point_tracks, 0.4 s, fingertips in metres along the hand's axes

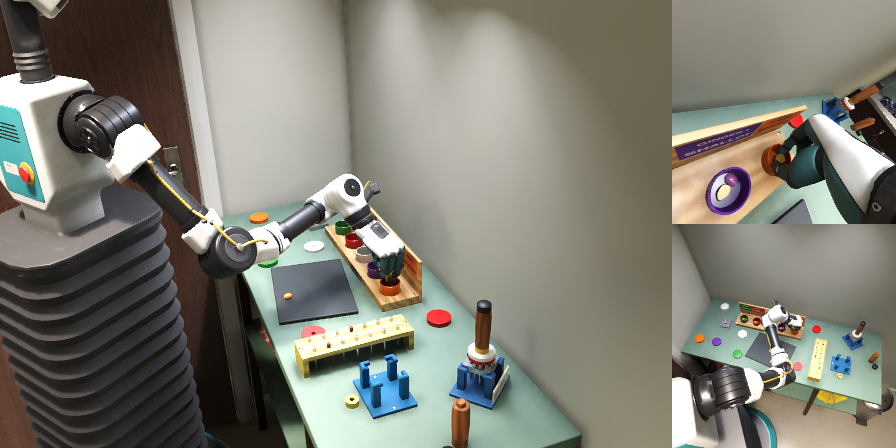R 123 120 1537, 6 89 45, 82 22 -53, 3, tips 15 33 124, 16 58 126, 6 45 62, -10 42 56, -22 41 51. Base. Camera 873, -6 -89 -46
0: (386.6, 228.7, 1.483)
1: (383.5, 272.9, 1.543)
2: (392.1, 275.5, 1.531)
3 thumb: (0.015, 0.033, 0.124)
4 index: (0.016, 0.058, 0.126)
5 middle: (0.006, 0.045, 0.062)
6 ring: (-0.010, 0.042, 0.056)
7 little: (-0.022, 0.041, 0.051)
base: (0.000, 0.000, 0.000)

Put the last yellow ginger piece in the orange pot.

0: (386.7, 226.6, 1.481)
1: (380.4, 270.0, 1.546)
2: (395.4, 274.5, 1.524)
3 thumb: (0.015, 0.022, 0.124)
4 index: (0.015, 0.071, 0.126)
5 middle: (0.006, 0.044, 0.067)
6 ring: (-0.010, 0.042, 0.060)
7 little: (-0.022, 0.041, 0.054)
base: (0.000, 0.000, 0.001)
